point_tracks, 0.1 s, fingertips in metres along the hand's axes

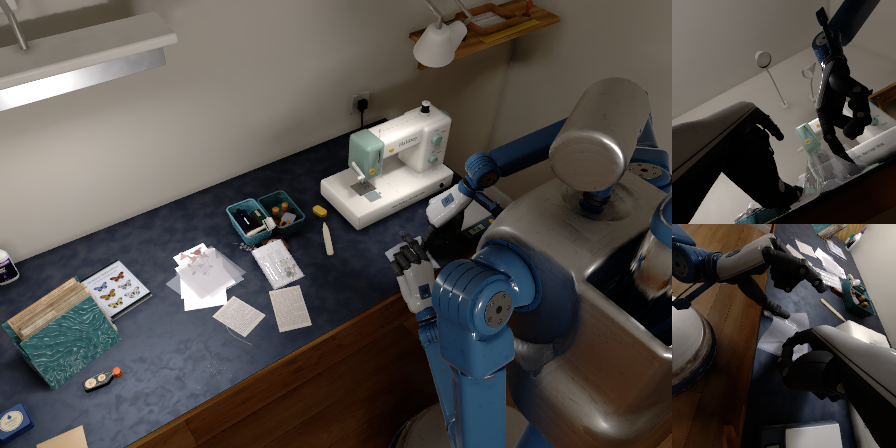R 359 53 1798, 20 66 72, -96 27 2, 0, tips 46 111 134, 41 156 172, 8 57 91, -14 53 84, -31 54 77. L 204 85 1701, -38 -55 74, 4 80 60, 67, tips 21 -6 176, 21 -127 178, 9 -62 106, -14 -57 94, -30 -55 84. Camera 1328, 3 -71 -70
0: (444.9, 214.5, 1.711)
1: (450.0, 238.8, 1.797)
2: (444.0, 240.5, 1.798)
3 thumb: (0.046, 0.111, 0.134)
4 index: (0.041, 0.156, 0.172)
5 middle: (0.008, 0.057, 0.091)
6 ring: (-0.014, 0.053, 0.084)
7 little: (-0.031, 0.054, 0.077)
10: (421.9, 275.3, 1.611)
11: (401.6, 261.8, 1.727)
12: (402.6, 239.8, 1.674)
13 thumb: (0.021, -0.006, 0.176)
14 index: (0.021, -0.127, 0.178)
15 middle: (0.009, -0.062, 0.106)
16 ring: (-0.014, -0.057, 0.094)
17 little: (-0.030, -0.055, 0.084)

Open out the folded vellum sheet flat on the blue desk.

0: (444.8, 214.9, 1.711)
1: (450.0, 239.1, 1.798)
2: (444.0, 240.8, 1.799)
3 thumb: (0.047, 0.111, 0.134)
4 index: (0.041, 0.157, 0.172)
6 ring: (-0.014, 0.054, 0.083)
10: (421.7, 275.8, 1.613)
11: (401.4, 262.6, 1.730)
12: (402.6, 239.5, 1.674)
13 thumb: (0.021, -0.002, 0.176)
16 ring: (-0.014, -0.057, 0.093)
